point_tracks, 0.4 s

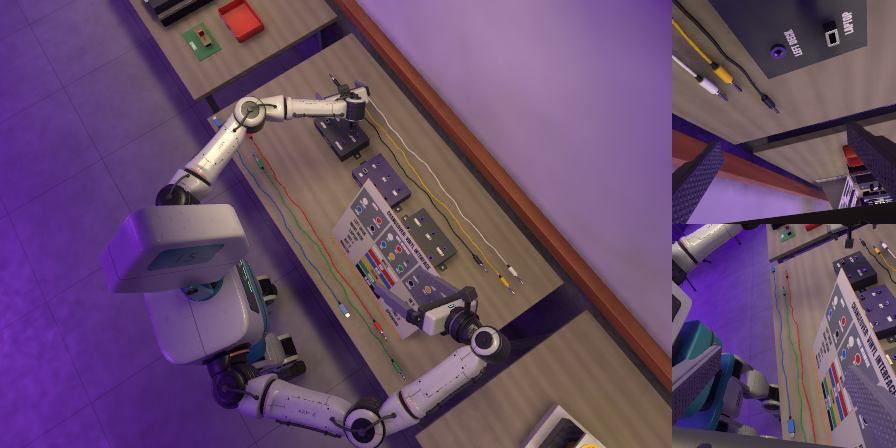R 157 136 1065, -55 -38 75, 83 -17 52, 128. L 6 -453 1535, -19 -47 87, -95 31 -4, 128. Base. Camera 1459, -6 -31 -95
0: (438.1, 307.1, 0.975)
1: (376.9, 288.7, 1.026)
2: (424.4, 273.6, 1.103)
10: (344.0, 97.7, 1.431)
11: (316.1, 96.3, 1.532)
12: (357.5, 83.2, 1.538)
base: (0.000, 0.000, 0.000)

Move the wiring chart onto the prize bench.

0: (438.5, 305.7, 0.976)
1: (377.3, 287.6, 1.027)
2: (424.6, 272.5, 1.105)
10: (343.9, 97.5, 1.433)
11: (316.1, 96.2, 1.534)
12: (357.4, 83.2, 1.539)
base: (0.045, 0.003, 0.158)
